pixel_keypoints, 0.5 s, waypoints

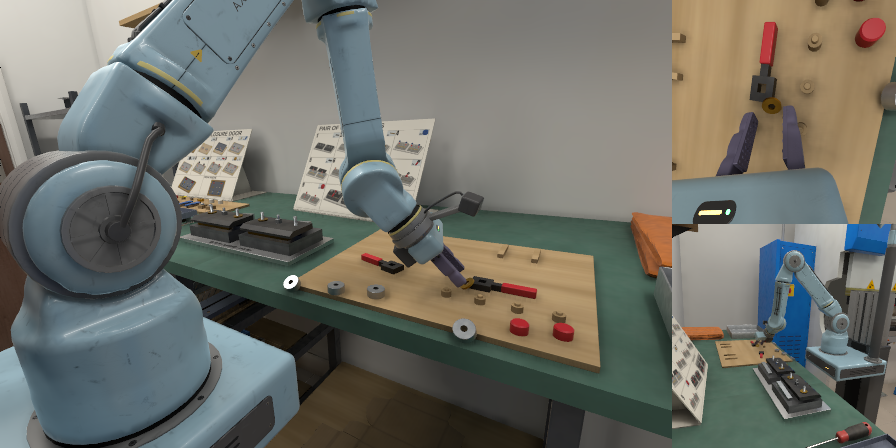R 182 79 527, 69 72 9, -26 37 -89, 31. Base. Camera 267, -6 -96 -28

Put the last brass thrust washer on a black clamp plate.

R574500505624575506628598502 B500500500
